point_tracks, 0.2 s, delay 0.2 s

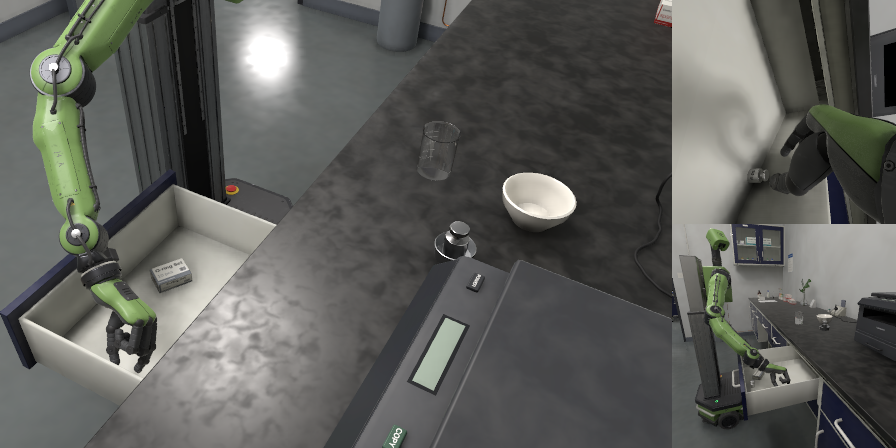R -353 233 1082, -16 99 6, 95 17 -25, 16, tips 15 25 125, 15 68 126, 6 43 75, -10 40 66. Camera 981, 7 -74 -67
0: (136.3, 290.9, 1.074)
1: (117.3, 358.1, 1.086)
2: (136.0, 362.8, 1.077)
3: (0.015, 0.025, 0.125)
4: (0.015, 0.068, 0.126)
5: (0.006, 0.043, 0.075)
6: (-0.010, 0.040, 0.066)

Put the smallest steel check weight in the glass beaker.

0: (139.0, 305.5, 1.077)
1: (115.4, 369.0, 1.095)
2: (131.6, 376.6, 1.081)
3: (0.015, 0.024, 0.125)
4: (0.015, 0.069, 0.126)
5: (0.006, 0.043, 0.074)
